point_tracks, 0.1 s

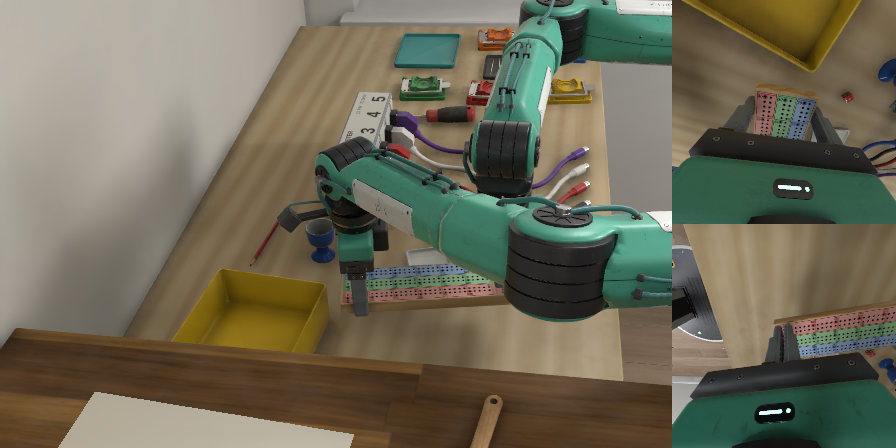R 233 73 1214, 10 81 58, -99 7 8, 3. L 37 93 1278, 9 80 59, 2 -59 80, 80. Base. Camera 912, -9 -80 -59
0: (502.8, 204.8, 1.144)
1: (510.5, 274.5, 1.214)
2: (493.9, 275.6, 1.215)
10: (353.5, 220.9, 1.207)
11: (360.0, 265.2, 1.318)
12: (360.2, 309.4, 1.238)
base: (0.000, 0.000, 0.000)

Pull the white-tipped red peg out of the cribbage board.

0: (502.7, 202.9, 1.143)
1: (509.3, 272.9, 1.212)
2: (494.8, 273.8, 1.214)
10: (354.3, 222.8, 1.209)
11: (361.1, 268.8, 1.316)
12: (360.8, 308.7, 1.244)
base: (0.000, 0.000, -0.001)
